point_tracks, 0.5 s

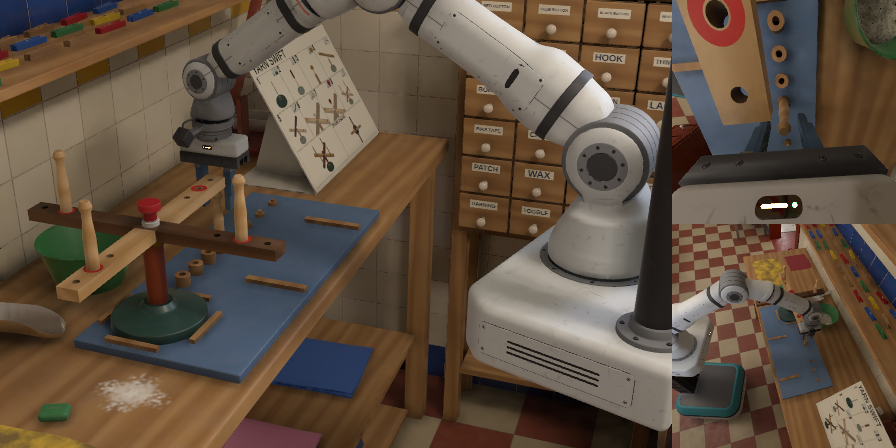R -208 -42 1600, 0 91 42, -93 -15 33, 38. Base. Camera 1539, -1 -91 -41
0: (212.4, 134.4, 1.550)
1: (231.4, 201.5, 1.590)
2: (201.9, 196.9, 1.610)
base: (0.000, 0.000, 0.000)

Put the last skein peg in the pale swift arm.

0: (212.3, 135.2, 1.550)
1: (221.6, 200.7, 1.597)
2: (211.3, 199.1, 1.604)
